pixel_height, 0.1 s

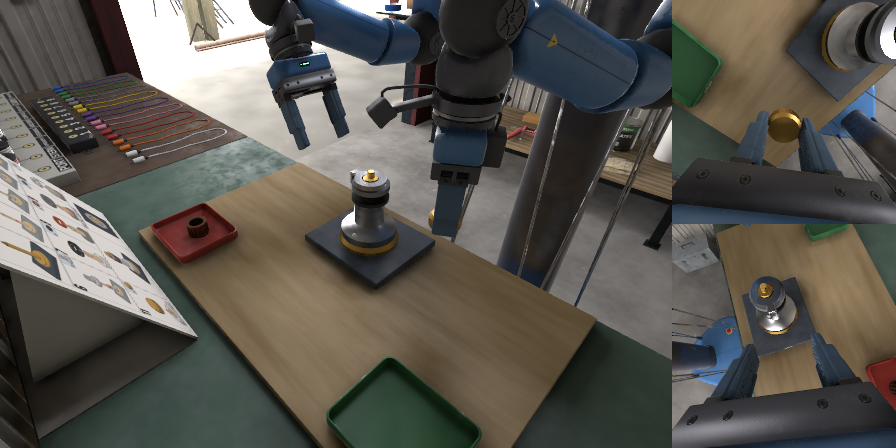R -29 258 591, 33 82 -48, -83 0 -56, 66. L 130 281 391, 0 100 0, 28 0 96, 39. Base. Camera 441, -2 60 80, 100 3 0

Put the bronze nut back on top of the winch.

R309132176500510500500 L418188172500501500491 B500500500
